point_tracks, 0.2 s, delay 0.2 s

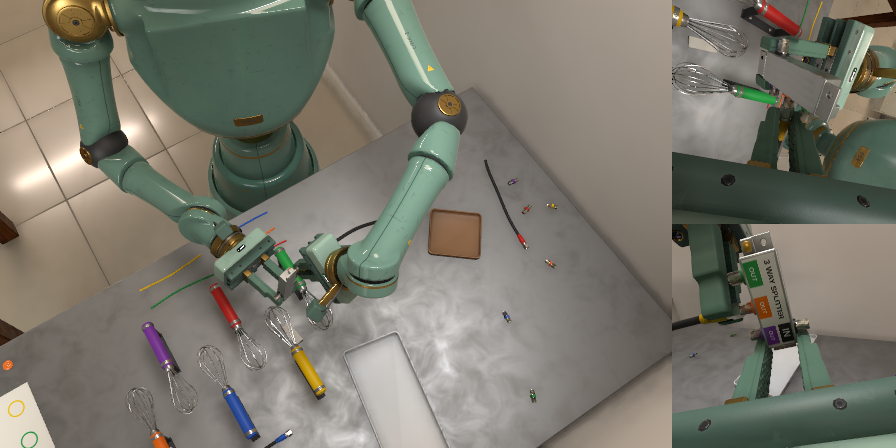R -95 122 1162, 74 62 -26, -66 60 -46, 25. L -56 79 1139, -53 6 85, -52 -81 -27, 11. Base. Camera 1337, 0 -40 -92
0: (234.8, 249.0, 1.193)
1: (290.7, 283.1, 1.172)
2: (273.3, 299.3, 1.152)
10: (339.8, 267.7, 1.038)
11: (298.4, 261.0, 1.135)
12: (307.8, 274.8, 1.143)
base: (0.000, 0.000, 0.000)

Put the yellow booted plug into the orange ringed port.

0: (234.8, 249.0, 1.193)
1: (285.9, 287.5, 1.167)
2: (278.2, 294.7, 1.157)
10: (339.0, 268.8, 1.036)
11: (299.2, 264.5, 1.135)
12: (305.3, 273.5, 1.140)
